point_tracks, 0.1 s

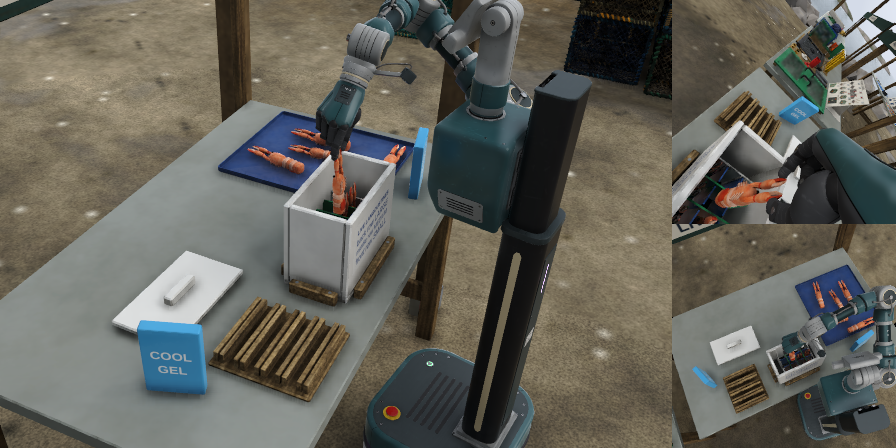R 6 -154 1510, -16 76 62, -40 53 -75, 14, tips 15 27 124, 15 66 126, 7 45 66, -10 41 59, -22 41 53. Base. Camera 1063, 4 -81 -58
0: (347.8, 98.9, 1.435)
1: (340.8, 145.5, 1.522)
2: (334.4, 152.8, 1.497)
3: (0.015, 0.027, 0.124)
4: (0.015, 0.066, 0.126)
5: (0.007, 0.045, 0.066)
6: (-0.010, 0.041, 0.059)
7: (-0.022, 0.041, 0.053)
base: (0.000, 0.000, 0.000)

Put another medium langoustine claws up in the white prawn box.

0: (346.8, 116.9, 1.459)
1: (338.7, 163.3, 1.541)
2: (335.0, 167.7, 1.526)
3: (0.016, 0.032, 0.123)
4: (0.016, 0.061, 0.125)
5: (0.007, 0.044, 0.066)
6: (-0.010, 0.042, 0.059)
7: (-0.021, 0.040, 0.054)
